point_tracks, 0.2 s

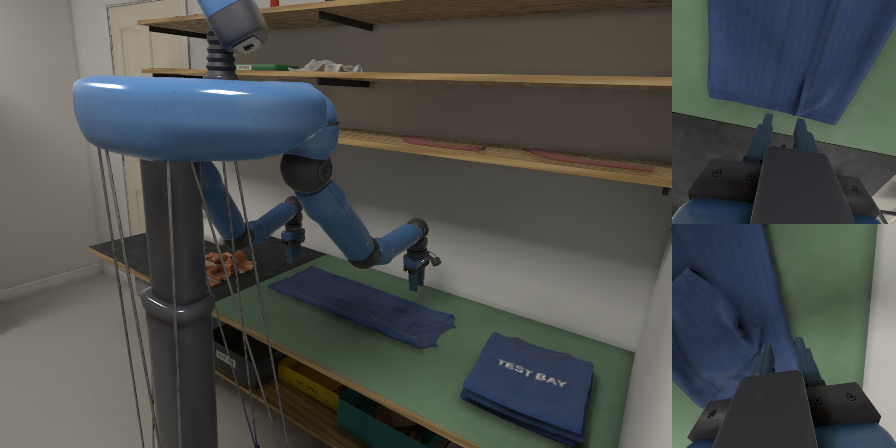R 289 219 1564, 7 91 42, 66 -36 66, 32. L -174 141 1766, -4 96 29, -56 22 -80, 32. Base. Camera 758, 4 -95 -30
0: (415.6, 254.8, 1.514)
1: (411.6, 287.3, 1.547)
2: (419.4, 280.8, 1.581)
10: (292.4, 229.5, 1.732)
11: (287.9, 259.5, 1.746)
12: (296.1, 255.9, 1.787)
base: (0.000, 0.000, 0.000)

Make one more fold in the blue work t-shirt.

0: (415.4, 254.9, 1.510)
1: (411.2, 287.4, 1.544)
2: (420.1, 281.2, 1.576)
10: (291.5, 229.7, 1.729)
11: (287.6, 259.8, 1.742)
12: (295.2, 256.0, 1.785)
